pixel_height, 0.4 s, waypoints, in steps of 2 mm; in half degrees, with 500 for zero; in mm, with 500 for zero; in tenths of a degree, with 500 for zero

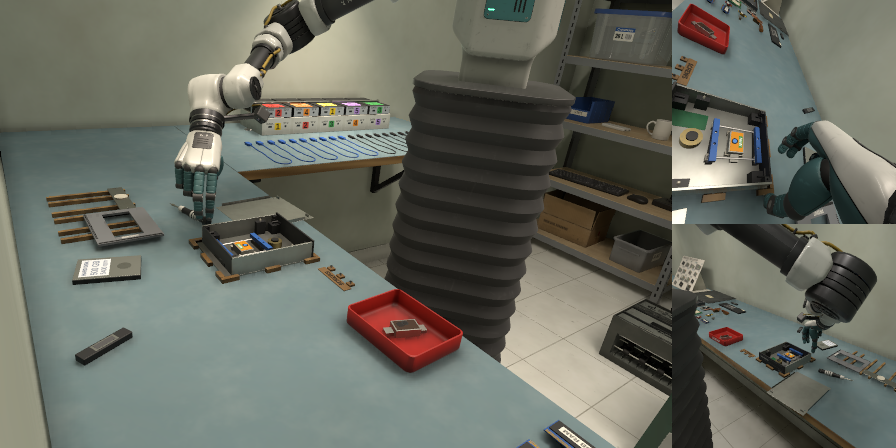R -208 348 834, -2 100 -9, 9 -9 -99, 56, tips 15 10 124, 24 80 126, 6 82 125, -10 40 66, -21 39 59. Base. Camera 1226, 4 40 92, 100 -9 0

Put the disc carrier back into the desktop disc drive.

R152200439490560503480t500509500i500492500m500489500r500500500l500500500 B500500500
